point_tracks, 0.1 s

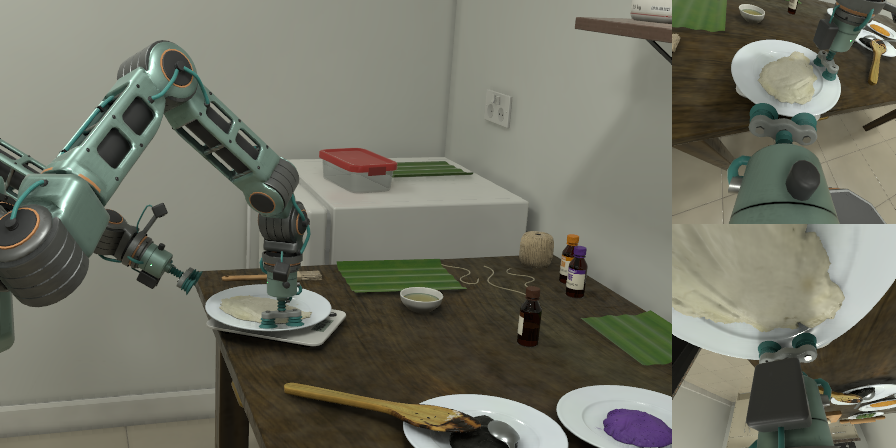R -95 180 1583, -2 98 19, 96 -3 29, 40. L -260 109 1676, 87 50 2, -13 28 -95, 40. Camera 641, 4 -96 -27
0: (281.3, 259.4, 1.561)
1: (263.5, 327.8, 1.575)
2: (297.1, 325.5, 1.592)
10: (136.9, 249.8, 1.673)
11: (189.3, 287.6, 1.647)
12: (198.4, 276.6, 1.704)

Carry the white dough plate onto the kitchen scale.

0: (281.3, 258.4, 1.560)
1: (263.6, 326.8, 1.574)
2: (297.2, 324.5, 1.592)
10: (136.5, 248.7, 1.672)
11: (188.8, 287.1, 1.648)
12: (197.6, 275.9, 1.705)
